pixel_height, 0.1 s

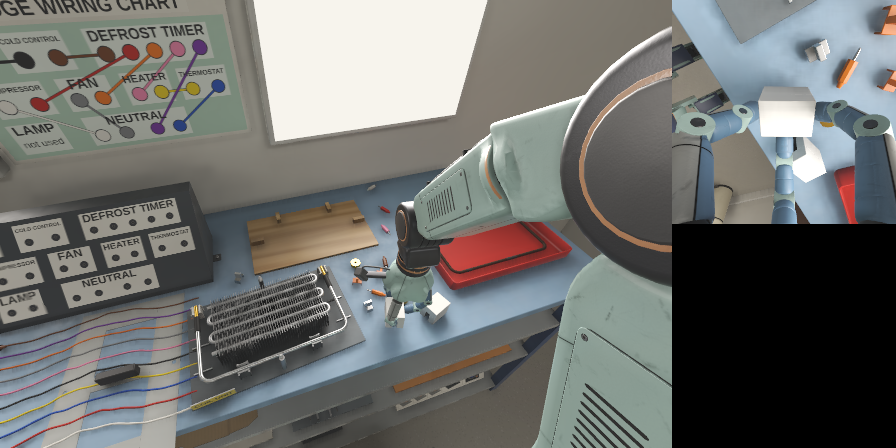R 137 570 336, 0 100 0, 55 0 83, 39, tips 0 -32 147, 29 21 147, -13 8 143. Base. Camera 633, 0 69 72, 100 0 0

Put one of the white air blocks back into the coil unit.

R393298094500487500485t500514495i487482494m504499498 B500500500
